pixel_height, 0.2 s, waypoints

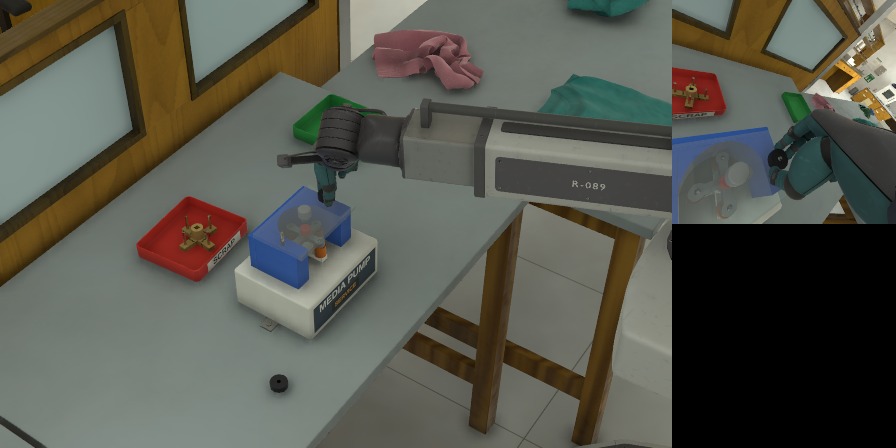R -35 1162 1356, 0 100 -1, -9 1 100, 20, tips 16 29 122, 24 65 123, 5 63 122, -8 29 65, -17 31 56. Base. Camera 1337, -1 67 74, 100 2 0

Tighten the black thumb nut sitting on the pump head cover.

R325191176500607499484t507535482i496479493m500487494r499500498l501500501 B500500500
